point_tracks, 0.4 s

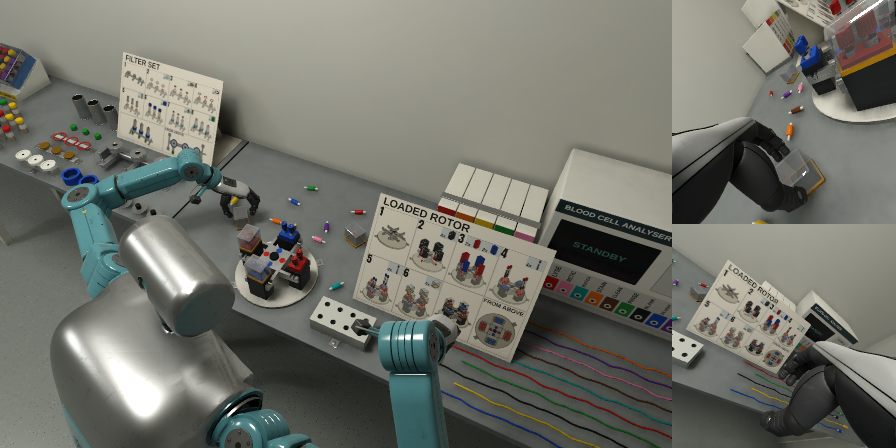R 161 232 846, 0 68 74, 71 -52 48, 51, tips 15 14 124, 21 79 125, 4 80 125. L -285 -35 1447, 1 67 74, -97 17 -15, 50, tips 15 -15 124, 21 -80 125, 4 -80 125. Base. Camera 1092, 0 -68 -74
0: (437.3, 319.2, 0.758)
1: (414.1, 369.0, 0.829)
2: (438.9, 342.6, 0.863)
3: (0.015, 0.014, 0.124)
4: (0.021, 0.079, 0.125)
5: (0.004, 0.080, 0.125)
10: (233.4, 181.9, 1.358)
11: (228.2, 213.3, 1.442)
12: (251.6, 209.3, 1.452)
13: (0.015, -0.015, 0.124)
14: (0.021, -0.080, 0.125)
15: (0.004, -0.080, 0.125)
base: (0.000, 0.000, 0.000)

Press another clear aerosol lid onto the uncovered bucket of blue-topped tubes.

0: (437.3, 319.4, 0.758)
1: (414.2, 369.2, 0.829)
2: (438.9, 342.8, 0.863)
4: (0.022, 0.080, 0.125)
5: (0.004, 0.081, 0.125)
10: (233.8, 183.9, 1.363)
11: (231.2, 214.6, 1.449)
12: (249.4, 211.5, 1.457)
13: (0.015, -0.022, 0.124)
14: (0.021, -0.070, 0.125)
15: (0.004, -0.071, 0.125)
